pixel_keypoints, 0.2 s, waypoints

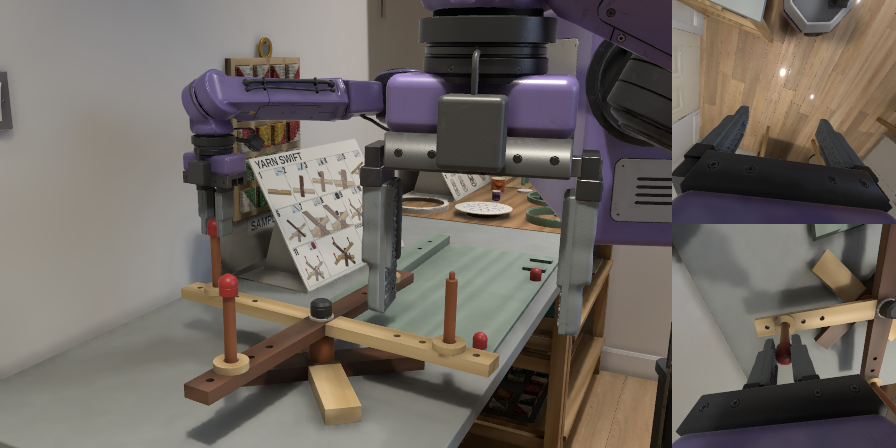R -197 5 1171, 0 97 24, 85 13 -51, 23. L 77 41 403, -1 97 24, 95 8 -31, 94. Base. Camera 490, 0 -97 -24

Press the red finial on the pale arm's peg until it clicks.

R378397501377503496386506506 L646284500 B500500500
